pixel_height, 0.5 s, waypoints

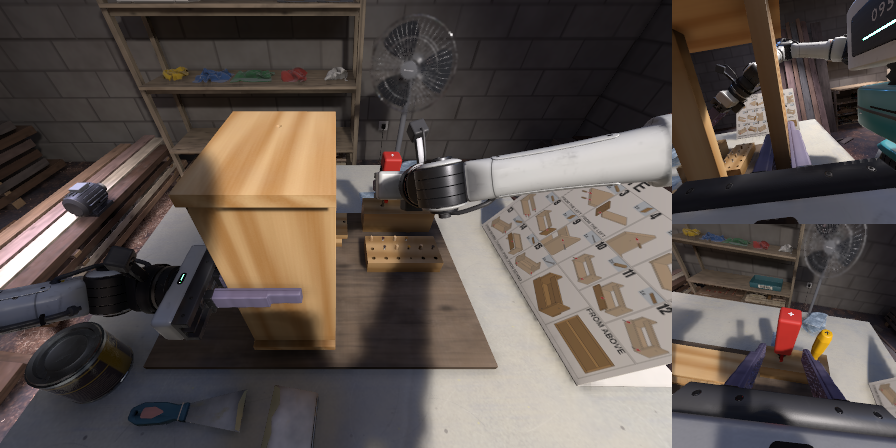R 132 336 494, -2 56 83, 100 0 3, 66. L -59 316 206, 100 -1 0, 0 1 -100, 15. Base. Head 0 43. Camera 528, 0 68 73, 100 0 0

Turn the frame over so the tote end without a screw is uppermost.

R392184192500500500500 L293298185498501500485 B500500500 E501500
